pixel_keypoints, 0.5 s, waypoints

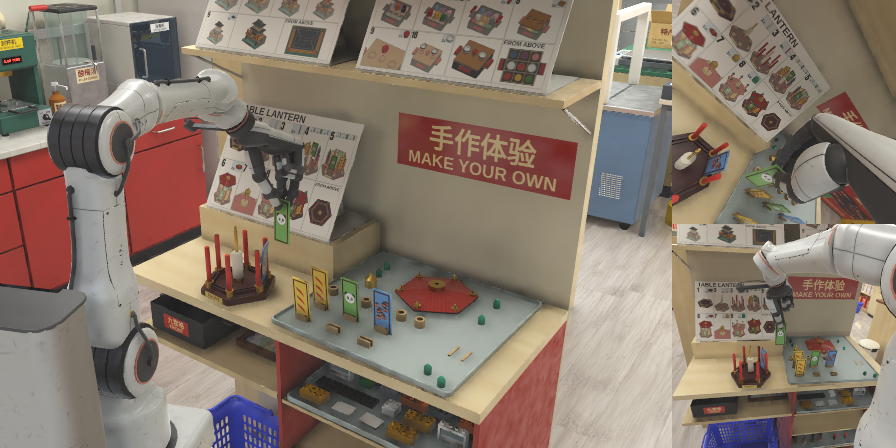R -122 -54 1584, 21 95 24, 62 -32 71, 0, tips 21 55 176, 34 76 178, 9 77 178, -14 60 79, -31 59 72. Base. Camera 831, 0 -92 -39

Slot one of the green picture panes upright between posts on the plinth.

R408363555416440555422436554t501508497i499496499m500497498r500500500l501500500 B500500500
